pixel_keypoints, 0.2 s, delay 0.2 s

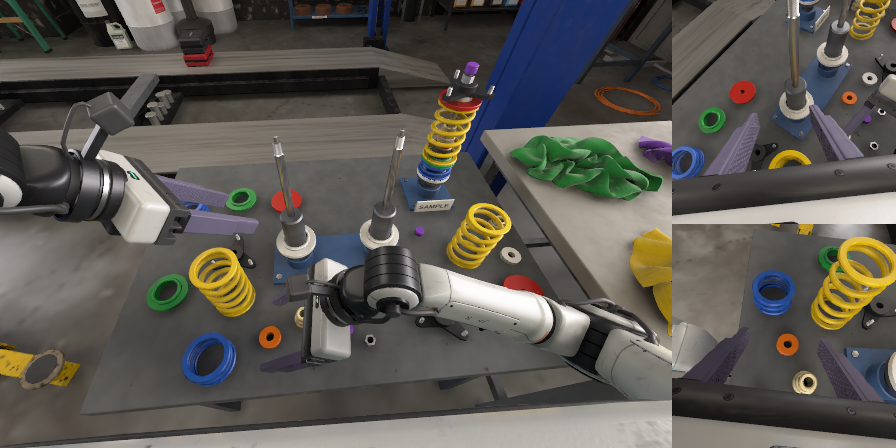R -105 184 462, -65 47 60, 0 -79 62, 99. L -165 -19 432, 45 9 89, 73 54 -42, 72. Base. Head -3 52. Camera 1281, 0 -61 -79

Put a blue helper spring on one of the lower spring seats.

R422655485374744471390630475 L282443551383480538354440534 B500500500
